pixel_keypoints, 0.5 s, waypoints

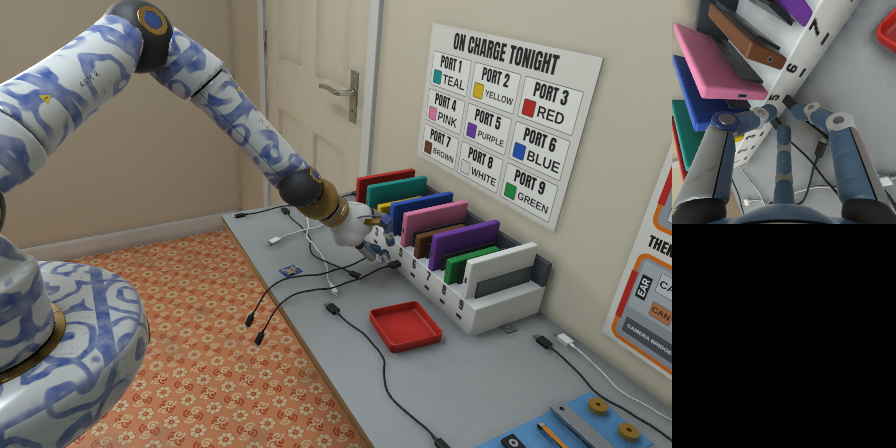R 94 49 1004, 62 45 64, -63 78 5, 20, tips 0 -18 146, 16 9 146, -16 9 147. Base. Camera 1367, 4 -88 -47

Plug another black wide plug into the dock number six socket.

R514454475547507479529528471t500498500i503502500m497502500 B500500500
